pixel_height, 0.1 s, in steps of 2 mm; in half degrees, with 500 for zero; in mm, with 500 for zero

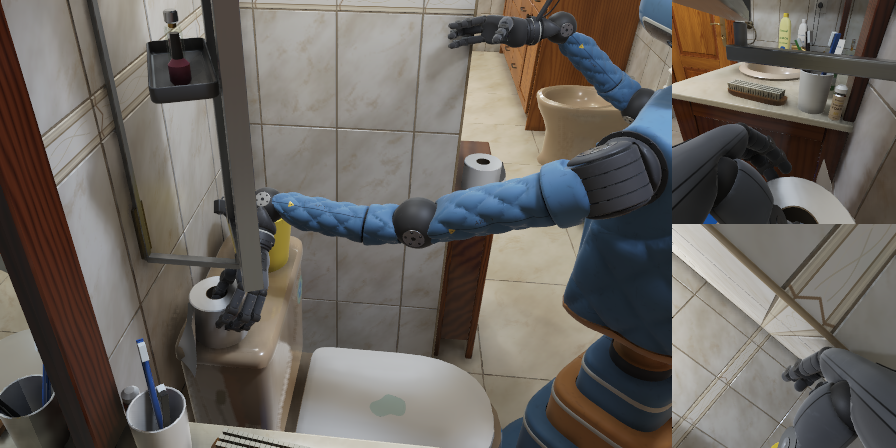R 316 399 1370, -72 6 -69, -69 4 73, 96, tips 17 -13 122, 29 106 124, 6 107 125, -18 107 121. L -216 758 842, -58 77 -27, -42 0 91, 52, tips 17 -12 124, 27 -81 125, 6 -81 125, -16 -81 121. Camera 1629, 0 56 83, 100 0 0

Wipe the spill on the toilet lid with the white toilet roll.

R474034615500500500500 L220310435500500500496t500497500i500503500m500503500r500503500
